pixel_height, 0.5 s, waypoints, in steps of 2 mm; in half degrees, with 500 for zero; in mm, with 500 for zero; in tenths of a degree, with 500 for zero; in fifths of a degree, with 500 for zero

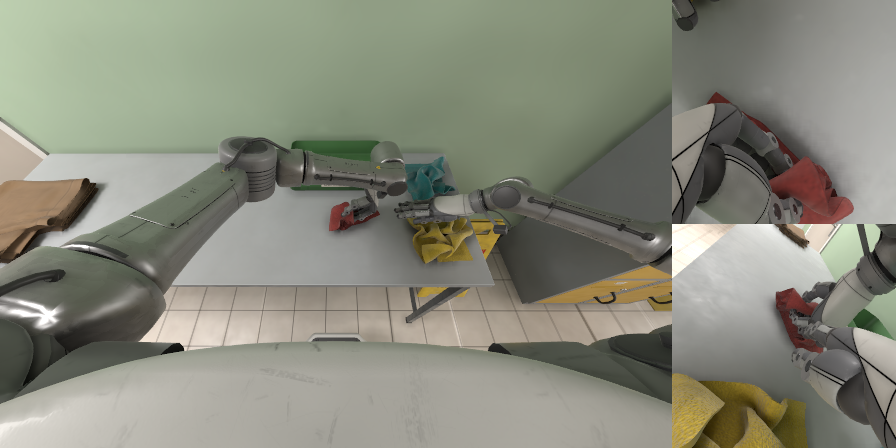R 295 607 375, -11 99 3, -95 -11 28, 39, tips 30 105 101, 29 155 105, 4 165 110, -19 157 106. L 35 614 426, -80 59 -13, -58 -81 -10, 10, tips 17 -39 133, 24 -64 135, 6 -66 134, -12 -62 131. Base. Head 0 57. Camera 1454, 0 84 54, 100 0 0

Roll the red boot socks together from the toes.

R428226424500500500499t500499501m500500500r500500500 L348214421502497485527t497516501i500485501m500486501r500482500 B500500500 E500500
